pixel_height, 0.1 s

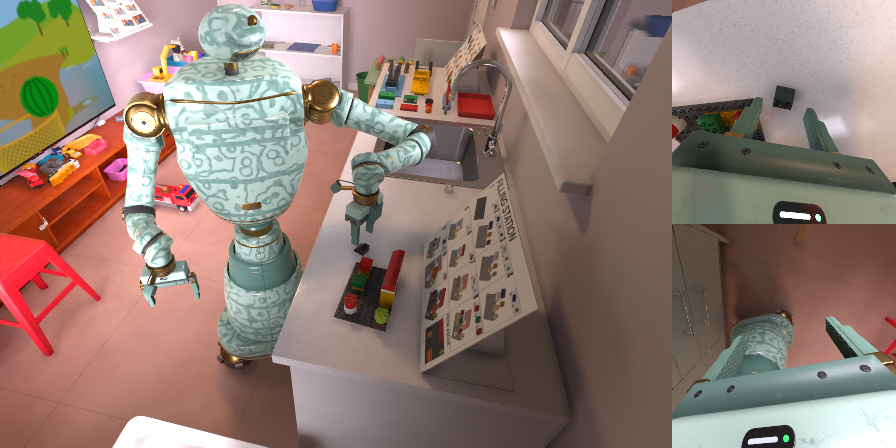R -443 861 694, 0 100 0, -98 0 -22, 110. L 84 703 797, 0 100 -1, 62 1 78, 58. Base. Camera 1196, 1 64 77, 100 -1 0

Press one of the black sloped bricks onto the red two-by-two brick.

R174297335 L361238475500500500490 B500500500
